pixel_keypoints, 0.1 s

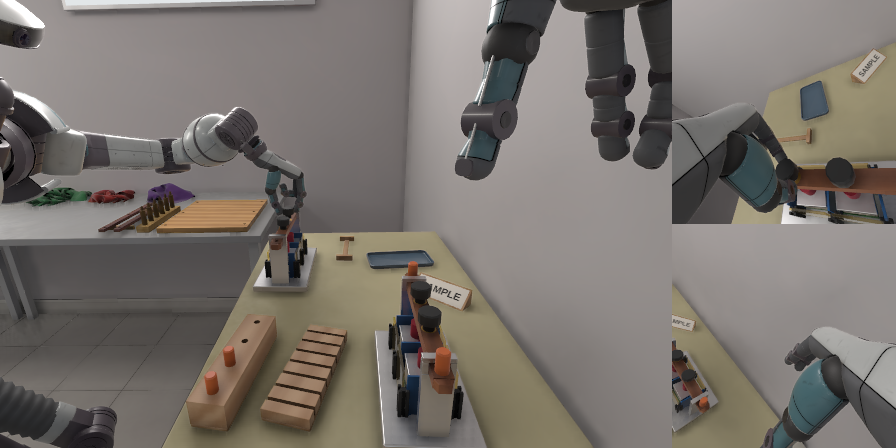R 153 -53 242, 2 95 33, 93 -14 35, 119, tips 21 -14 152, 30 130 154, 6 130 155. L -138 -47 1018, 1 94 34, -90 15 -40, 14, tips 22 -34 153, 23 -83 154, 9 -53 86. Base. Camera 461, -2 -95 -32

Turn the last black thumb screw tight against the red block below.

R761104502642392501788374501t500500500i500500500m500500500 L449412502447474507455474494t501488497i502512497m500500497 B500500500
